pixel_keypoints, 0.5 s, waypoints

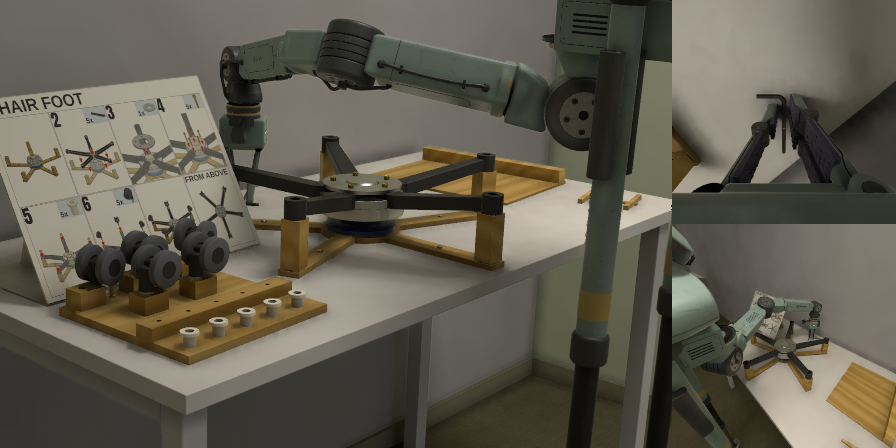R -177 -57 2071, -3 96 26, -100 -4 3, 15. Base. Camera 513, 3 -96 -26

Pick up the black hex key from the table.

R407365501412458501401457500 B500500500
